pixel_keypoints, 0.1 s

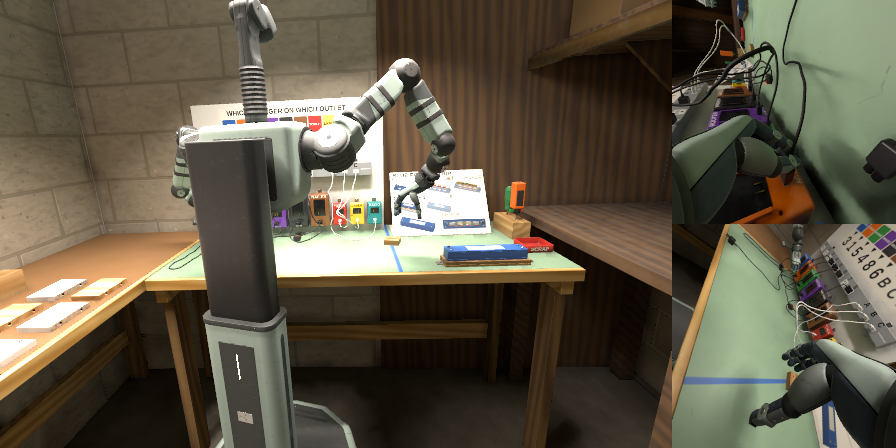R 242 -33 1147, 4 97 25, -73 -14 67, 76, tips 13 -5 104, 18 83 105, 3 84 105, -10 84 102. L -473 15 1532, 7 63 77, -100 3 7, 1, tips 13 -32 105, 20 -43 106, 6 -48 106, -8 -34 55. Base. Camera 447, -5 -97 -25

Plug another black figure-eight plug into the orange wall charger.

R571431500t500500500i500500500m500500500r500500500 L387476505395502505396501505t503476488i496513494m499514493r500500498 B500500500
